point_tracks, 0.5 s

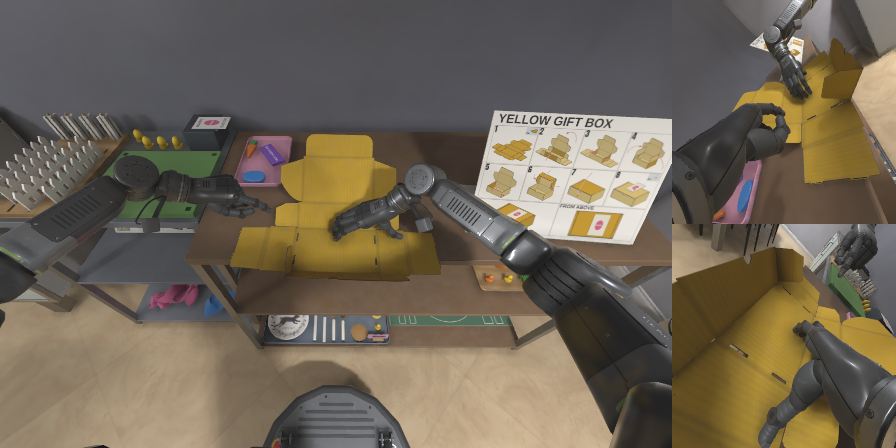R 83 42 716, -2 63 78, -100 1 -4, 96, tips 15 -37 105, 21 130 107, 4 131 108, -13 131 104, -31 124 85. L -222 -22 654, 29 45 84, -92 36 12, 0, tips 32 -78 95, 29 -110 121, 5 -40 64, -10 -38 59, -22 -37 55. Base. Head 0 49. Camera 1396, 0 -64 -77
0: (372.2, 208.5, 0.623)
1: (388.0, 238.8, 0.718)
2: (344.5, 239.1, 0.714)
3: (0.015, -0.037, 0.105)
4: (0.021, 0.130, 0.107)
5: (0.004, 0.131, 0.108)
6: (-0.013, 0.131, 0.104)
7: (-0.031, 0.124, 0.085)
10: (209.9, 185.8, 0.553)
11: (239.9, 215.4, 0.656)
12: (247.1, 212.4, 0.653)
13: (0.032, -0.078, 0.095)
14: (0.029, -0.110, 0.121)
15: (0.005, -0.040, 0.064)
16: (-0.010, -0.038, 0.059)
17: (-0.022, -0.037, 0.055)
base: (0.000, 0.000, 0.000)
head: (0.006, 0.854)

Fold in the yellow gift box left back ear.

0: (372.2, 212.0, 0.632)
1: (388.2, 241.6, 0.726)
2: (345.1, 242.5, 0.722)
3: (0.012, -0.030, 0.111)
5: (0.005, 0.118, 0.114)
7: (-0.031, 0.125, 0.083)
10: (217.4, 197.4, 0.659)
11: (248.1, 214.8, 0.766)
12: (253.5, 211.2, 0.761)
13: (0.032, -0.079, 0.095)
14: (0.030, -0.110, 0.122)
16: (-0.010, -0.037, 0.059)
17: (-0.022, -0.038, 0.055)
head: (0.004, 0.852)
